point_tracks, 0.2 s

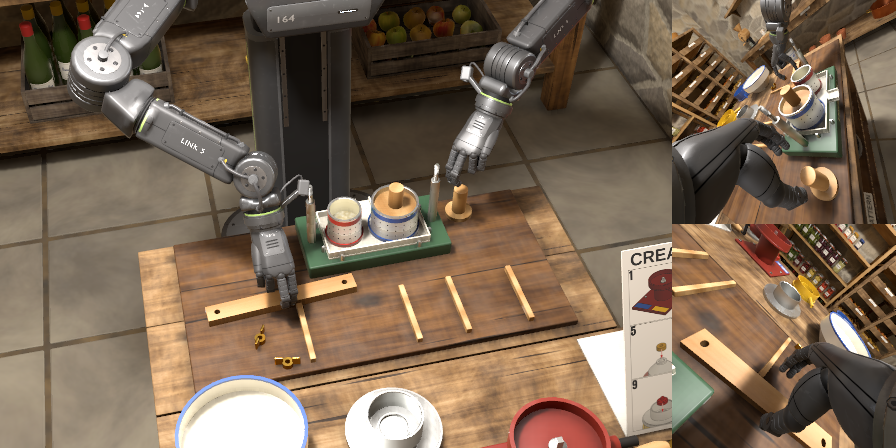R -90 103 1569, -2 65 76, 30 73 -61, 56, tips 12 5 104, 20 73 106, 5 73 105, -9 34 56, -18 33 50. L 229 -97 1670, 0 69 72, 59 -58 56, 50, tips 13 -8 105, 20 -70 106, 5 -71 105, -8 -33 55, -18 -33 50. Base. Camera 1258, 0 -70 -72
0: (279.3, 238.9, 1.477)
1: (275.7, 267.0, 1.592)
2: (287.4, 301.7, 1.546)
3: (0.012, 0.005, 0.104)
4: (0.020, 0.073, 0.106)
5: (0.005, 0.073, 0.105)
6: (-0.009, 0.034, 0.056)
7: (-0.018, 0.033, 0.050)
10: (470.3, 116.7, 1.584)
11: (473.2, 158.1, 1.690)
12: (452.9, 179.6, 1.651)
13: (0.013, -0.008, 0.105)
14: (0.020, -0.070, 0.106)
15: (0.005, -0.071, 0.105)
16: (-0.008, -0.033, 0.055)
17: (-0.018, -0.033, 0.050)
base: (0.000, 0.000, 0.000)

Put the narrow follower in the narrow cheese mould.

0: (279.2, 238.6, 1.477)
1: (275.6, 266.6, 1.592)
2: (287.5, 301.5, 1.545)
3: (0.013, 0.005, 0.104)
4: (0.020, 0.074, 0.106)
6: (-0.009, 0.034, 0.055)
7: (-0.018, 0.033, 0.051)
10: (468.3, 127.2, 1.603)
11: (471.4, 167.6, 1.709)
12: (451.3, 189.0, 1.670)
16: (-0.009, -0.033, 0.055)
